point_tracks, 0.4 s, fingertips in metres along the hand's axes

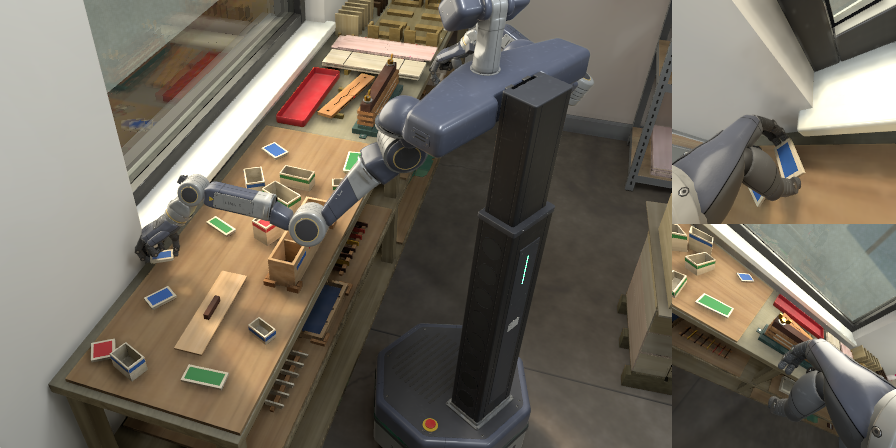R 352 -454 2218, 2 77 64, -91 -25 33, 43, tips 15 17 125, 23 76 125, 7 76 125, -10 41 66, -22 39 60. L -465 80 1847, 1 77 64, 98 -14 15, 55, tips 15 -12 124, 24 -82 125, 6 -82 125, -10 -41 57, -22 -41 52. Base. Camera 2117, -2 -77 -64
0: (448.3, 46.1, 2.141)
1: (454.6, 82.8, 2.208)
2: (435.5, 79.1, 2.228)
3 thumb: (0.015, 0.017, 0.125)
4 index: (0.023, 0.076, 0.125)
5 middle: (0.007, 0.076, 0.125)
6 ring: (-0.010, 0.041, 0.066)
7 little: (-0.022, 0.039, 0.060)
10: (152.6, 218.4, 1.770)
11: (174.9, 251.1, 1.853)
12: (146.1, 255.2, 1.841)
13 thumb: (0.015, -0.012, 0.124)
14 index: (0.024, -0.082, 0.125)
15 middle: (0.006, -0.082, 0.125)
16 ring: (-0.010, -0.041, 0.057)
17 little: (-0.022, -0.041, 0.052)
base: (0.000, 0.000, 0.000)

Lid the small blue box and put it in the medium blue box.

3 thumb: (0.015, 0.018, 0.125)
4 index: (0.024, 0.076, 0.125)
5 middle: (0.007, 0.075, 0.125)
7 little: (-0.021, 0.039, 0.059)
10: (151.4, 188.5, 1.717)
11: (171.5, 224.2, 1.798)
12: (147.6, 227.0, 1.790)
13 thumb: (0.016, -0.034, 0.121)
14 index: (0.023, -0.071, 0.124)
15 middle: (0.005, -0.070, 0.123)
17 little: (-0.022, -0.042, 0.051)
